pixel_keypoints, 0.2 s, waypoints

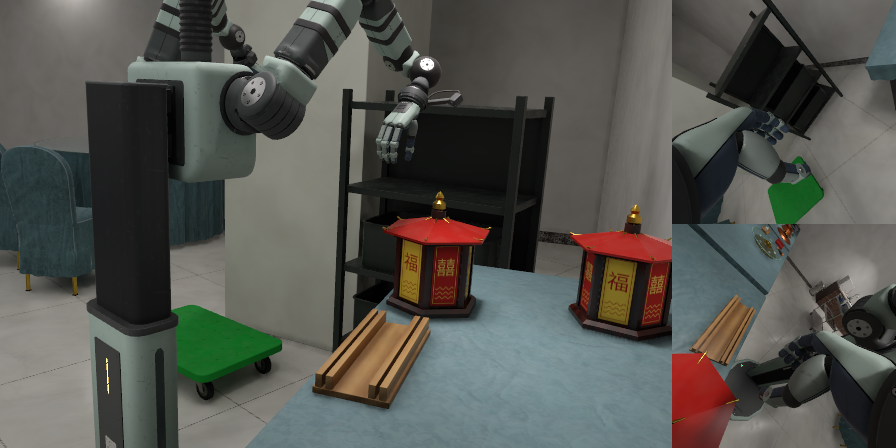R 136 -142 1273, -4 97 23, -63 15 -76, 49, tips 12 9 104, 18 70 105, 4 70 105, -11 70 102. L -209 -340 1709, -4 98 22, -68 14 -72, 51, tips 13 -7 104, 18 -71 105, 3 -71 105, -11 -71 102. Base. Camera 487, 4 -97 -22

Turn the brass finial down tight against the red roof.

done
